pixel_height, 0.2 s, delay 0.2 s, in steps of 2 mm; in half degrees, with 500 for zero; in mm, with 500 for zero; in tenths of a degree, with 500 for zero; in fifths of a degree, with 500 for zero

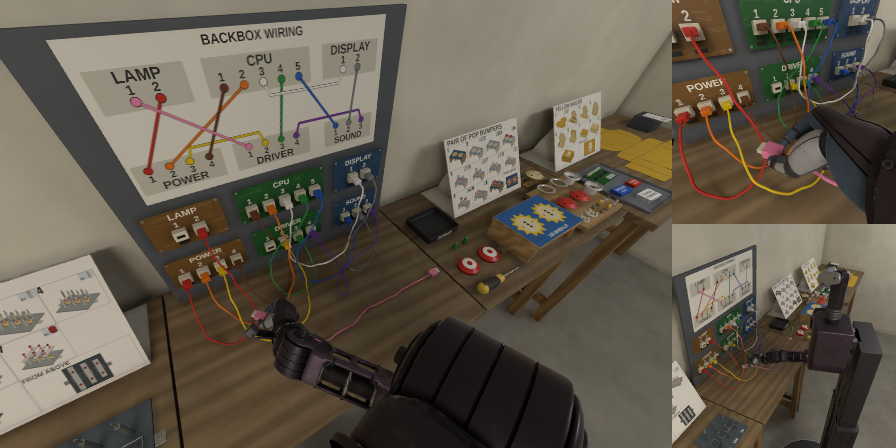R -170 605 322, -68 71 20, 28 -1 96, 7, tips 16 26 105, 13 53 105, 6 38 52, -8 36 47, -18 35 43. Base. Head -47 43. Camera 1578, 0 68 73, 100 0 0

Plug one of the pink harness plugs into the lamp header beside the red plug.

R270294487500534498493t499514495i502486495m500500500r500500500l500500500 B500500500 E499500
